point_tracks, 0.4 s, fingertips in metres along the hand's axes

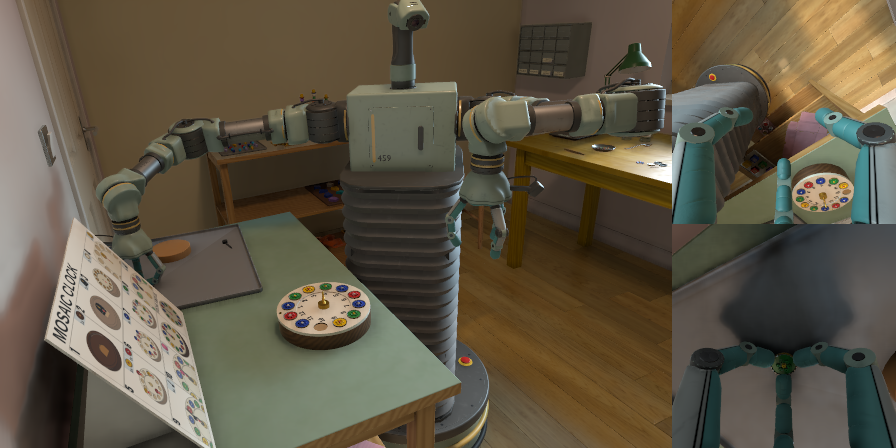R -479 152 1171, 6 92 39, 56 -36 75, 23, tips 0 -20 132, 17 10 132, -17 9 132. L 293 35 950, 6 92 39, 24 37 -90, 80, tips 0 48 147, 42 -24 147, -41 -24 146. Base. Camera 1368, -6 -92 -39
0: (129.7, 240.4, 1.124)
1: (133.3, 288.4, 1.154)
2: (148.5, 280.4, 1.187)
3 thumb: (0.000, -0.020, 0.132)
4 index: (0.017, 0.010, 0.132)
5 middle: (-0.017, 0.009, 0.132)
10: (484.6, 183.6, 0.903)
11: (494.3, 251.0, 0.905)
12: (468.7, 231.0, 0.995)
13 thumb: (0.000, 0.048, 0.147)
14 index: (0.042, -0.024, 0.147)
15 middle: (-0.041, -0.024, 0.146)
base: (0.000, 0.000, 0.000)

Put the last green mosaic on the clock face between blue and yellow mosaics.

0: (128.7, 228.7, 1.107)
1: (135.2, 276.3, 1.143)
2: (145.3, 271.2, 1.164)
3 thumb: (0.000, -0.018, 0.131)
4 index: (0.013, 0.008, 0.131)
5 middle: (-0.013, 0.008, 0.130)
13 thumb: (0.000, 0.048, 0.146)
14 index: (0.041, -0.024, 0.147)
15 middle: (-0.041, -0.023, 0.146)
